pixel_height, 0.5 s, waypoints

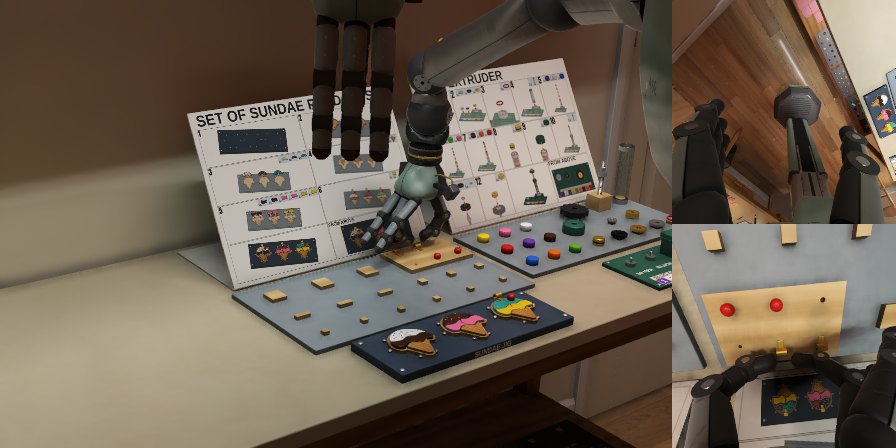R 168 734 1845, -4 100 -4, -81 -5 -58, 14, tips 0 -17 129, 23 103 129, 0 15 131, -23 99 132. L 24 258 935, 0 100 0, 4 0 100, 126, tips 0 76 145, 23 -74 147, 0 -74 147, -23 -74 147. Base. Camera 765, 1 36 93, 100 -4 0

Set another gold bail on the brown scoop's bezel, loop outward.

R415245021500500500499t500501500i500500500m500499500r500504497 L352115507500500500500 B500500500
